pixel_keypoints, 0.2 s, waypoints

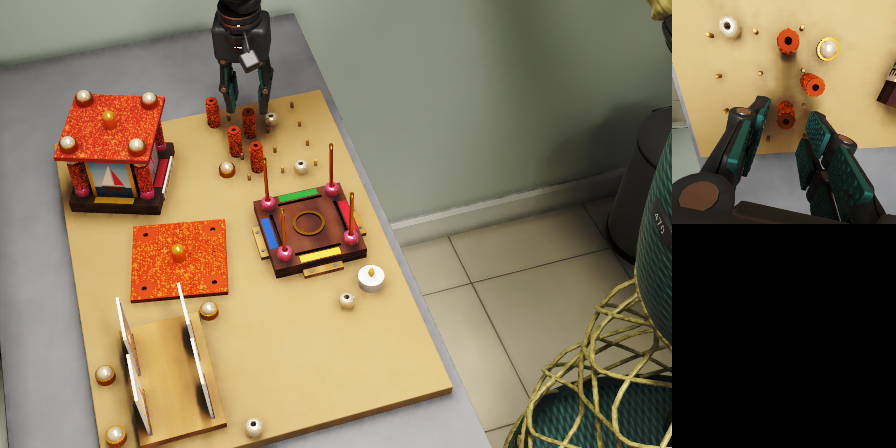R -140 -205 1446, 0 65 76, -100 -4 4, 38. Camera 1077, 0 -65 -76

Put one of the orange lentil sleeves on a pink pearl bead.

R406234512
